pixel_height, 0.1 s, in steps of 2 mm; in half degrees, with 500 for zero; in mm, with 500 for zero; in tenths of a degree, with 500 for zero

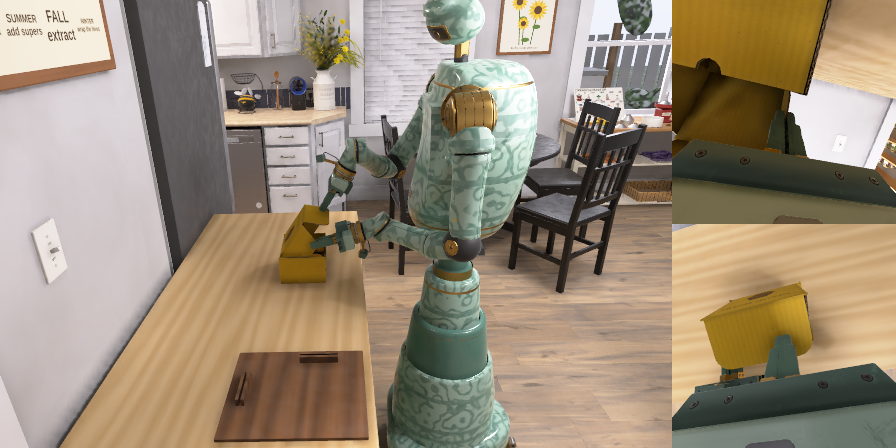R -55 532 1382, -51 86 0, 0 0 100, 0. L -82 608 1270, -97 25 0, 0 1 -100, 2. Base. Camera 1597, -1 39 92, 100 3 0

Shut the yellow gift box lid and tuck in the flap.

R322211525500500500501 L313243495501500499498
